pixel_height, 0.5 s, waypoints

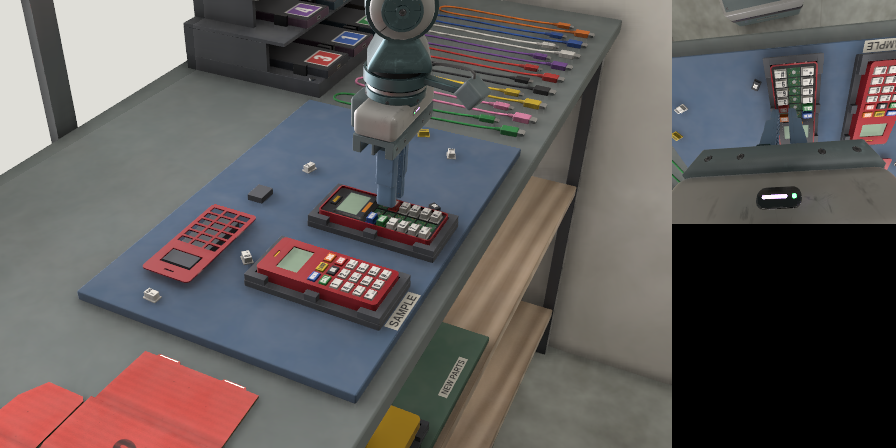R 63 505 800, -1 100 0, -45 0 -89, 12. Camera 556, 0 57 82, 100 0 0

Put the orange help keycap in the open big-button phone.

R389192048500500500496
